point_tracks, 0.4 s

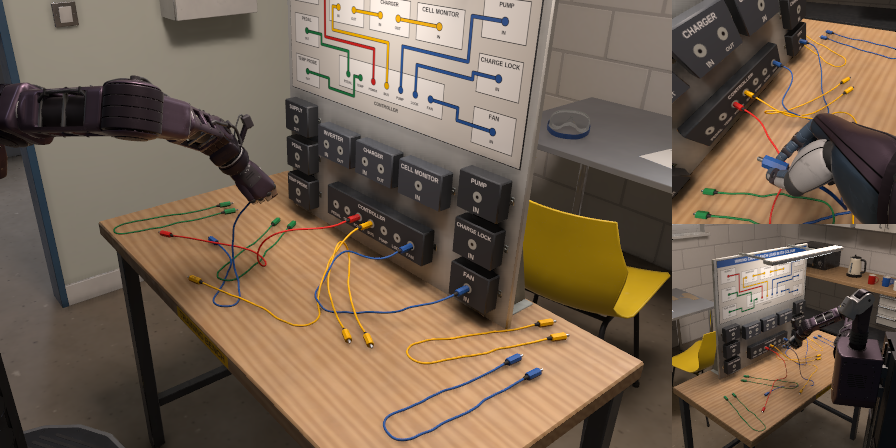R -150 -70 1404, 8 27 96, 72 65 -24, 4, tips 15 27 104, 13 49 105, 6 37 53, -8 36 47, -18 35 43. Base. Camera 1568, 0 -89 -45
0: (255.2, 171.7, 1.289)
1: (262.3, 187.6, 1.407)
2: (269.8, 194.5, 1.401)
3: (0.015, 0.027, 0.104)
4: (0.013, 0.049, 0.105)
5: (0.006, 0.037, 0.053)
6: (-0.008, 0.036, 0.047)
7: (-0.018, 0.035, 0.043)
base: (0.000, 0.000, 0.000)

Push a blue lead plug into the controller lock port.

0: (255.8, 171.8, 1.290)
1: (263.4, 188.2, 1.407)
2: (269.7, 194.1, 1.402)
3: (0.015, 0.036, 0.102)
4: (0.015, 0.039, 0.102)
6: (-0.009, 0.036, 0.047)
base: (0.079, -0.032, -0.210)
